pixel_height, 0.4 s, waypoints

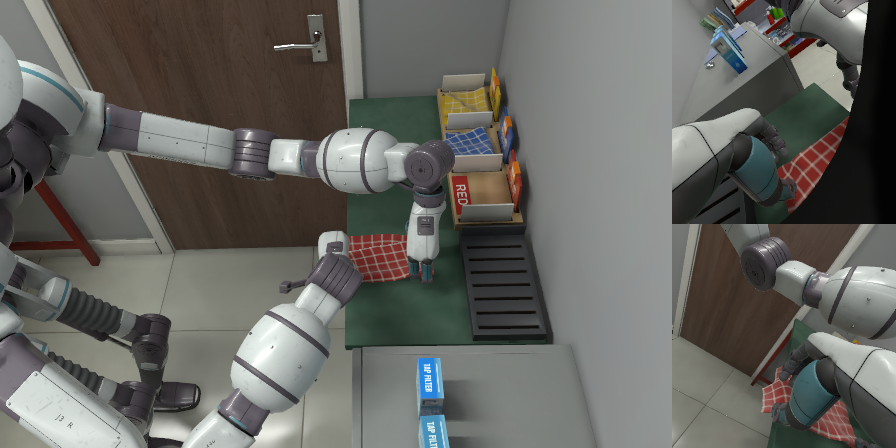R -86 1075 726, 1 98 19, 4 -19 98, 38, tips 22 29 153, 30 88 155, 6 87 155. L 103 1073 739, 2 98 19, 4 -19 98, 38, tips 21 -29 153, 30 -87 155, 6 -88 155. Base. Camera 1125, -6 78 62, 100 8 0

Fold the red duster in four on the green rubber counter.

R339261067486500500499t500499500i500500500m500501500 L415251066484500501501t500501500i500500500m500500499 B500500500
